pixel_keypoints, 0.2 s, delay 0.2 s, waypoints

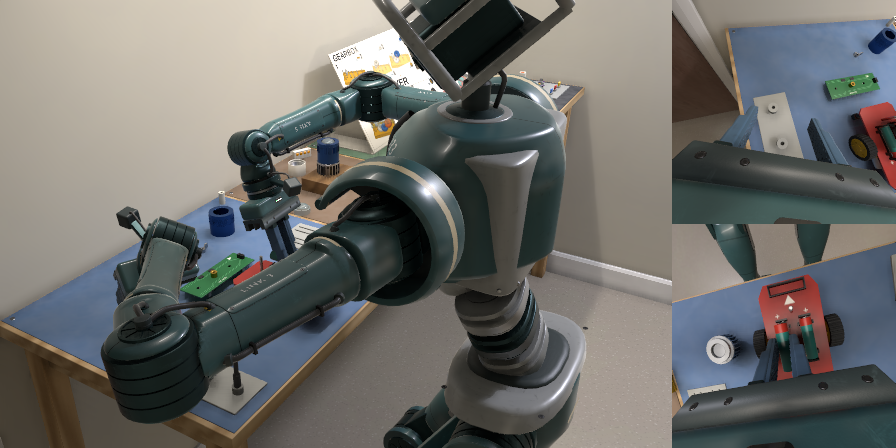R -90 56 1281, 30 91 28, -52 40 -75, 17. L -299 111 1103, -37 40 84, 83 -26 49, 70. Base. Camera 745, 0 -88 -47

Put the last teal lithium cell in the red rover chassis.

R431456501455540498447550503 L324563500 B500500500
